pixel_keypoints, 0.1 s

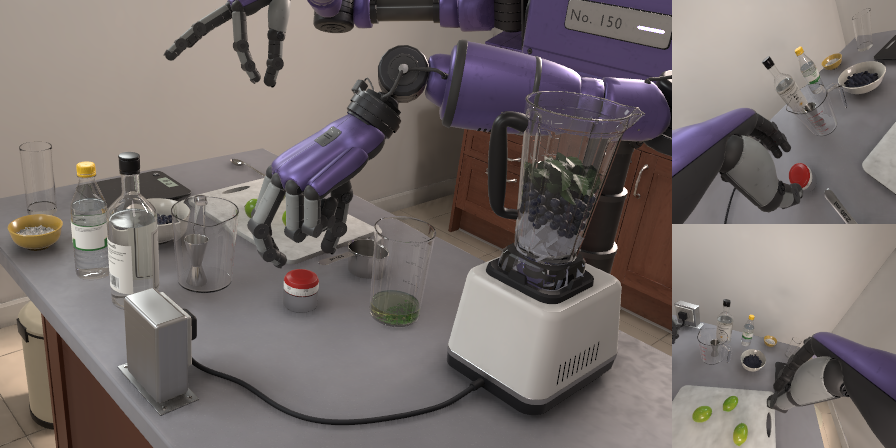R -172 -332 1579, -4 98 19, -93 3 -37, 97, tips 33 57 223, 36 91 217, 8 268 178, -30 253 170, -67 216 148. L -58 37 1247, -8 90 42, 87 -14 46, 75, tips 26 -31 218, 41 -133 219, 11 -133 219, -17 -70 116, -37 -69 104. Camera 682, 8 -90 -42

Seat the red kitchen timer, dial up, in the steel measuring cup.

R422190499446276499395273499t500500500l500500501 L470436500489525499442538501t500500500i500500500m500500500r500500501l501500500
